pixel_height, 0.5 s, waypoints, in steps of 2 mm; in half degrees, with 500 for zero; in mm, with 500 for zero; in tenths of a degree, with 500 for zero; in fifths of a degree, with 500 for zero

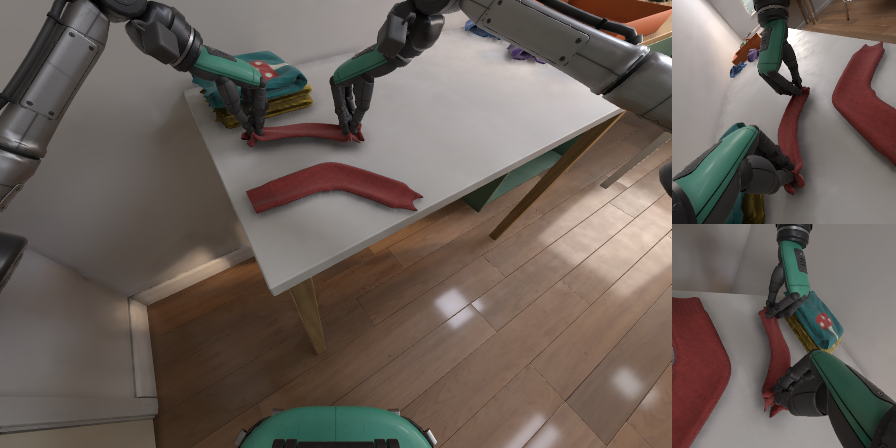R 28 253 415, 1 100 -1, -86 1 51, 0, tips 16 42 125, 23 54 127, 3 49 126, -12 47 121, -28 49 109. L -151 254 409, 1 100 1, -83 1 -55, 0, tips 13 -41 125, 21 -51 126, 2 -49 125, -12 -47 121, -28 -49 109. Base. Head 0 32. Camera 1086, 0 81 59, 100 0 0

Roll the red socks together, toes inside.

R354101439500501500500t504538480i495478490m502490494r500500500l500500500 L250103438499499500500t506462480i498522490m503510495r500500500l500499500 B500500500 E502500
